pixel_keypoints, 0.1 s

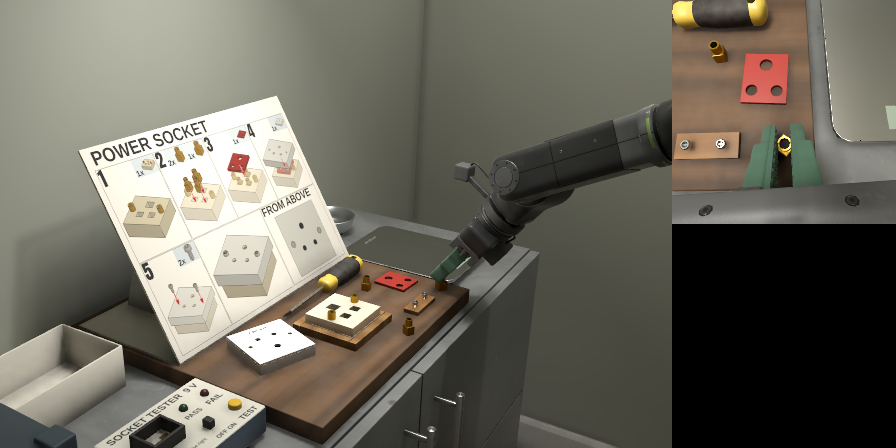R 167 75 1180, -55 62 56, 49 -31 82, 10. Camera 550, 1 -93 -36

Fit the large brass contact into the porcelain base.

R656488496603562499607556492
